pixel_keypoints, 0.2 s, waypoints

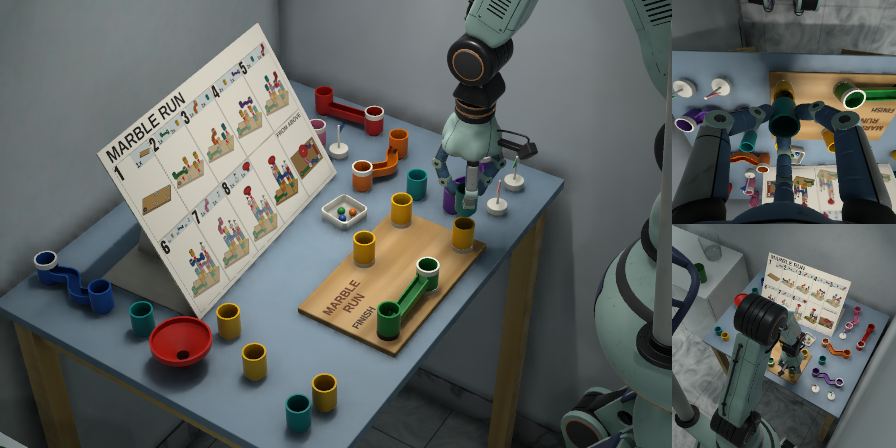R 205 -49 1718, 0 76 65, -88 30 -36, 27, tips 0 -21 144, 19 11 145, -19 11 145. Base. Camera 1202, -1 -76 -65

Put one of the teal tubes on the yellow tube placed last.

R634370507637458505620468508t500524486i469481476m532481476
